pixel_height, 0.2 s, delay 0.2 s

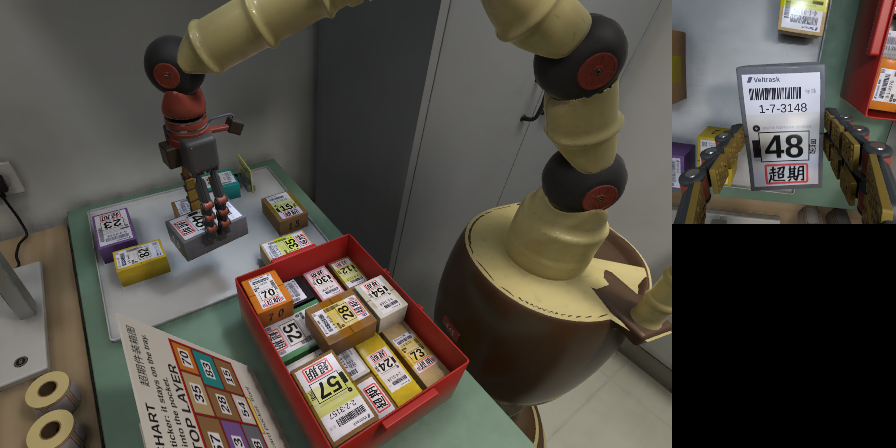R -223 480 576, -1 100 0, 66 0 -75, 77. Base. Camera 672, 3 65 76, 100 -5 0

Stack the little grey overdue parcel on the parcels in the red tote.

R242230198501467500495 B500500500
